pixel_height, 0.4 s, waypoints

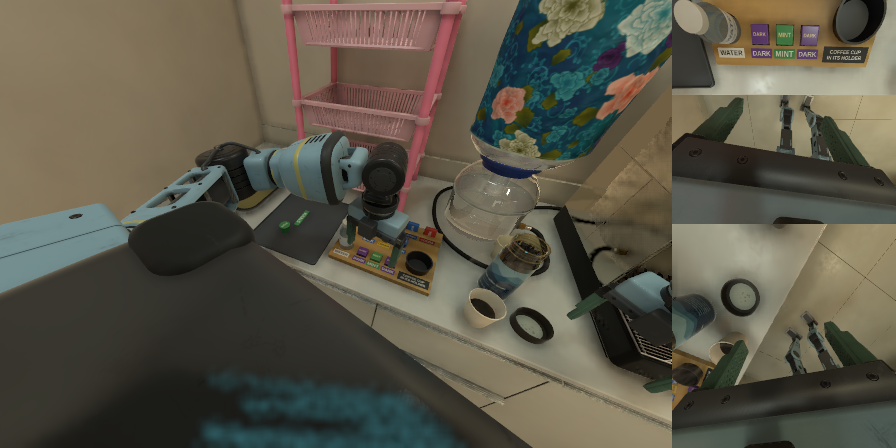R 444 387 129, 0 100 0, 30 0 -95, 100. L 81 397 337, -1 100 1, 78 1 -62, 100. Base. Head 39 43. Camera 549, 0 68 73, 100 0 0

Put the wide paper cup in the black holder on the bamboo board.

R612344161500500500500 L370249152 B508482491
